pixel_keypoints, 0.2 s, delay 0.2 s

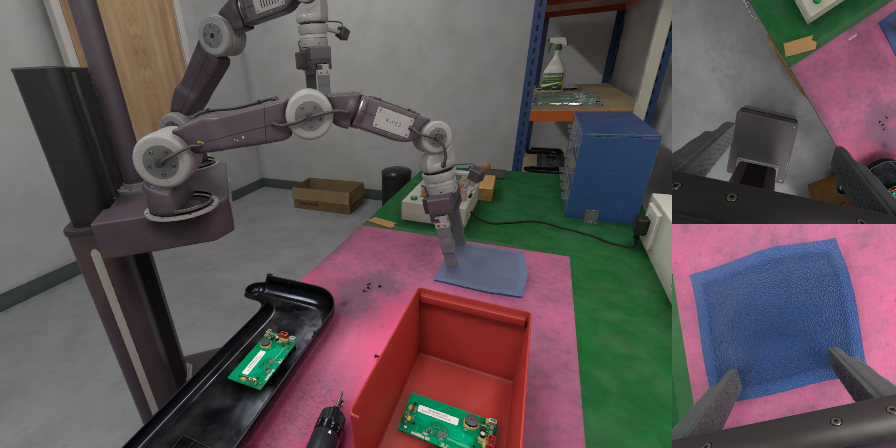R 271 60 812, 29 91 28, -44 39 -81, 99. L -41 -278 890, 6 91 40, 29 37 -88, 110. Camera 1189, -6 -91 -40

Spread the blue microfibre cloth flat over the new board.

R604474511619530510610566511 L479253500489336500477328500
